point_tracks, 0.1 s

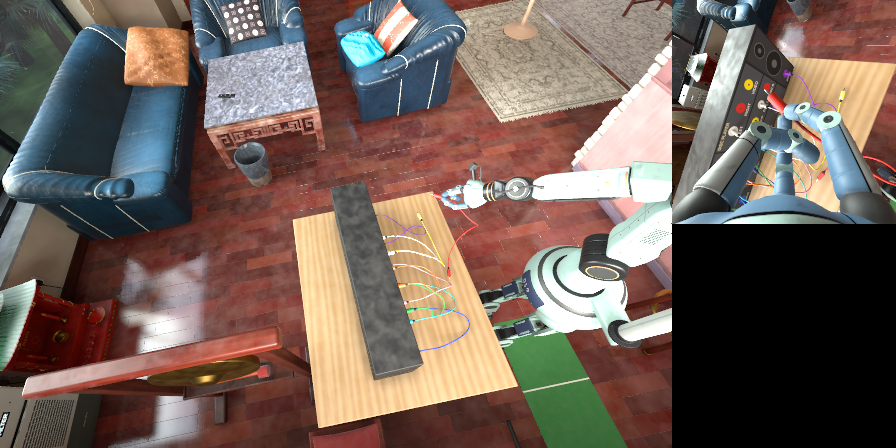R 392 -99 1085, -63 2 77, 73 33 59, 14, tips 0 28 102, 7 5 146, -6 5 146. Base. Camera 1254, -9 -51 -86
0: (476.6, 192.3, 0.992)
1: (441.0, 193.7, 1.075)
2: (445.9, 197.3, 1.095)
3: (0.000, 0.028, 0.102)
4: (0.007, 0.005, 0.146)
5: (-0.006, 0.005, 0.146)
base: (0.000, 0.000, 0.000)

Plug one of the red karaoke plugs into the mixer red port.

0: (470.6, 191.0, 1.014)
1: (436.2, 194.2, 1.098)
2: (442.0, 198.0, 1.119)
4: (-0.011, 0.003, 0.136)
5: (0.011, 0.003, 0.136)
